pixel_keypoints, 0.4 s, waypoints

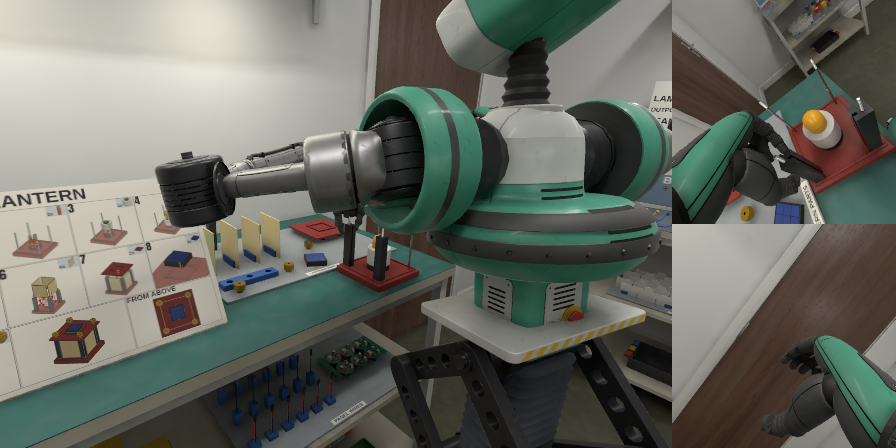R 417 -278 1205, -29 54 79, -29 -84 47, 71, tips 15 4 125, 21 90 125, 4 90 125, -12 90 122, -27 91 109. L 33 9 950, 1 95 32, -77 21 -60, 17, tips 15 -24 124, 15 -70 125, 7 -43 74, -10 -41 65, -22 -39 59. Base. Camera 416, 4 -95 -30

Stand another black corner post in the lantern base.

R653323500t500501500i500500500m500500500r500499500l500502500 L504402489497478485511472493t500500500i500499500m500500500r500501500l500500500
